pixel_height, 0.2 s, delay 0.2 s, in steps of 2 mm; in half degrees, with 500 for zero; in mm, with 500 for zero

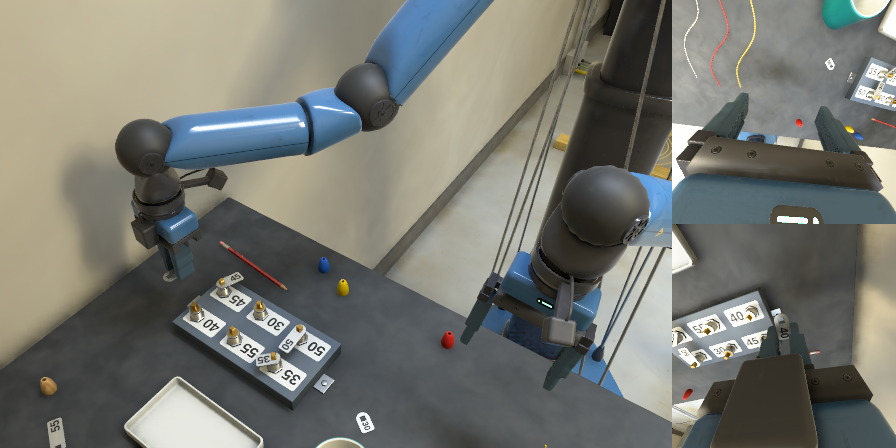R -243 661 621, 0 100 2, -74 -1 68, 18. L 207 575 400, -20 98 -6, -85 -15 50, 94. Camera 1602, 0 68 73, 100 0 0

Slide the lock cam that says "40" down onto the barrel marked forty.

R189273471500466499482 L510352513
